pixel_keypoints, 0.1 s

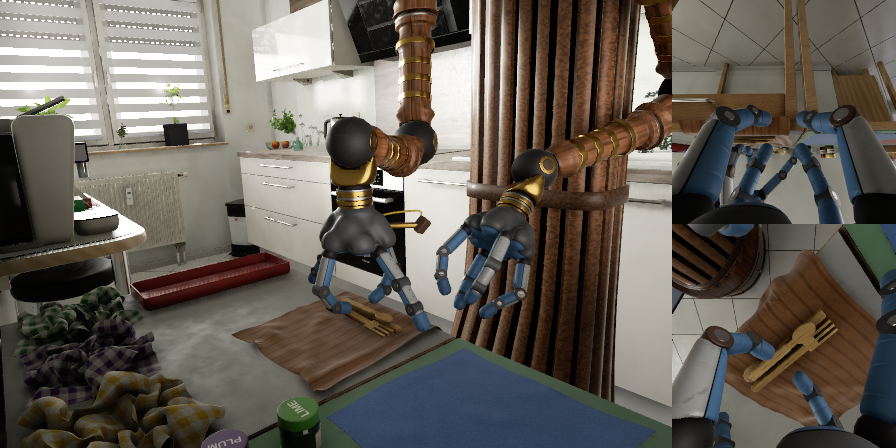R 43 144 797, 6 97 22, -80 18 -57, 43, tips 0 -31 163, 145 0 158, 0 31 163, -145 0 158. L 229 128 799, -52 81 -25, 85 50 -17, 56, tips 0 38 179, 38 0 179, 0 -38 179, -37 0 179. Base. Camera 1100, -5 -97 -22

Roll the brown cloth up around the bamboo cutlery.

R520515498538607500507623497t500500500i501500500m500500500r500500500 L659523500650626499609590501t500500500i500500500m499500500r500500500 B500500500
